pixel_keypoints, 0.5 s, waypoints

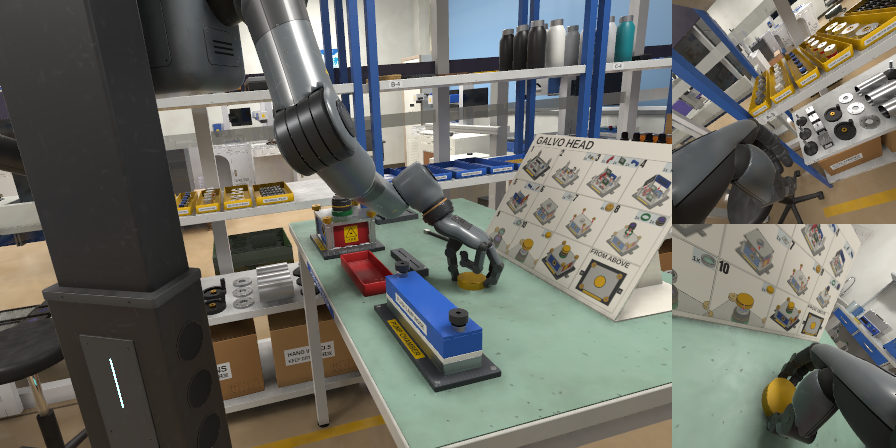R 276 106 850, 9 96 27, 85 7 -52, 47, tips 15 15 123, 26 77 125, 6 79 124, -13 40 60. L -565 17 1166, 10 96 27, 46 20 -87, 12, tips 16 -32 123, 25 -61 124, 6 -61 125, -13 -40 67. Base. Camera 377, -8 -96 -28

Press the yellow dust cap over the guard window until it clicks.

R628444494614529488641532500t507547483i498475494m500475492r500501497 Lt500500500i500500500m500500500r500500500 B500500500
